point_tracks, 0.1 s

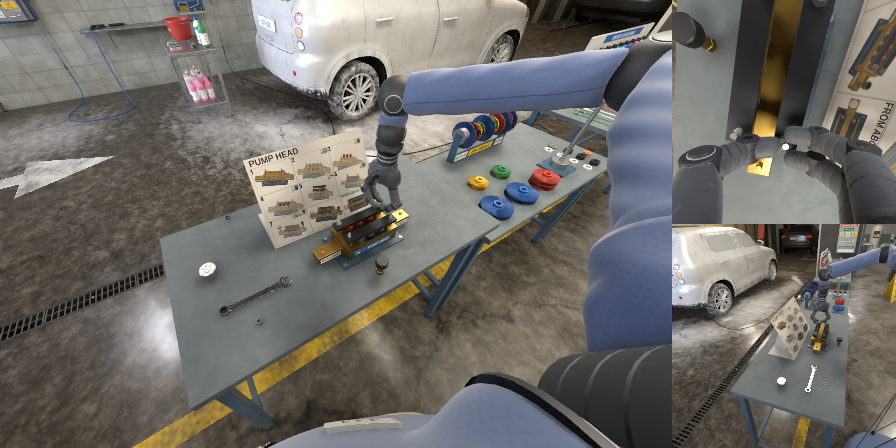R 148 -62 878, 0 69 73, -65 -55 53, 3, tips 0 -15 159, 15 10 161, -15 11 160. Base. Head -15 46. Camera 695, 0 -69 -72
0: (383.2, 175.8, 0.791)
1: (381.0, 206.6, 0.872)
2: (376.1, 203.1, 0.884)
3: (0.000, -0.015, 0.159)
4: (0.015, 0.010, 0.161)
5: (-0.015, 0.011, 0.160)
base: (0.000, 0.000, 0.000)
head: (-0.261, 0.805)

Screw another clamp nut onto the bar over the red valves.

0: (383.0, 175.9, 0.791)
1: (379.5, 206.9, 0.872)
2: (377.3, 203.0, 0.885)
3: (0.000, -0.009, 0.155)
4: (0.015, 0.004, 0.158)
5: (-0.015, 0.006, 0.157)
